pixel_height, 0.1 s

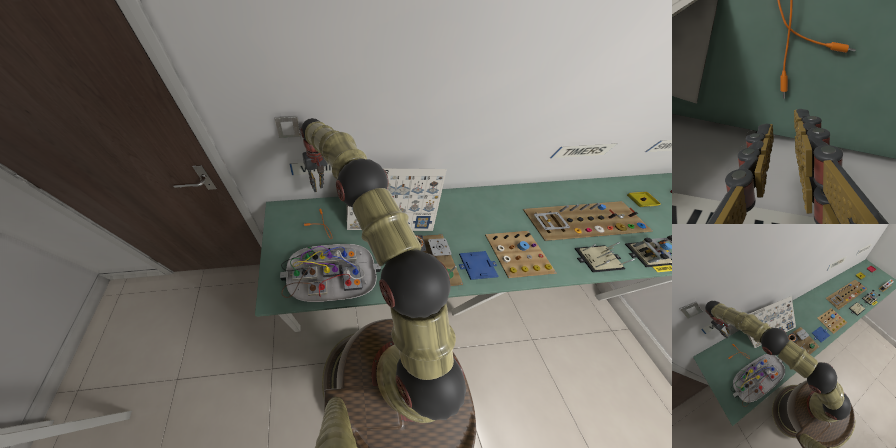R -82 757 717, 0 100 1, -94 0 -35, 20. Base. Camera 936, 0 83 55, 100 0 0

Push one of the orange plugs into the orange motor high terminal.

R317190150500501500500 B500500500
